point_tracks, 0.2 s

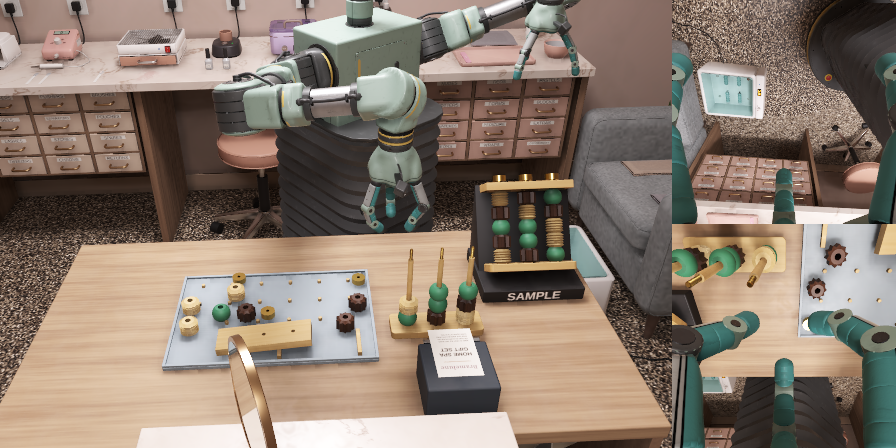R 104 -8 1155, 2 84 54, -88 -24 40, 45, tips 0 -31 147, 26 15 147, -27 16 147. L 485 -376 1516, 2 84 54, -78 35 -52, 142, tips 0 82 147, 71 -41 147, -71 -41 147. Base. Camera 859, -2 -84 -54
0: (393.9, 159.4, 1.090)
1: (408.8, 222.8, 1.141)
2: (375.7, 214.4, 1.168)
3: (0.000, -0.031, 0.147)
4: (0.026, 0.015, 0.147)
5: (-0.027, 0.016, 0.147)
10: (546.7, 14.3, 1.451)
11: (516.9, 73.3, 1.474)
12: (558.7, 58.1, 1.558)
13: (0.000, 0.082, 0.147)
14: (0.071, -0.041, 0.147)
15: (-0.071, -0.041, 0.147)
base: (0.000, 0.000, 0.000)

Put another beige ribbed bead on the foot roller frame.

0: (359.9, 163.4, 1.106)
1: (375.4, 226.4, 1.156)
2: (344.9, 216.5, 1.187)
4: (0.026, 0.015, 0.146)
5: (-0.027, 0.015, 0.147)
10: (546.6, 14.3, 1.451)
11: (516.9, 73.3, 1.475)
12: (558.8, 58.1, 1.558)
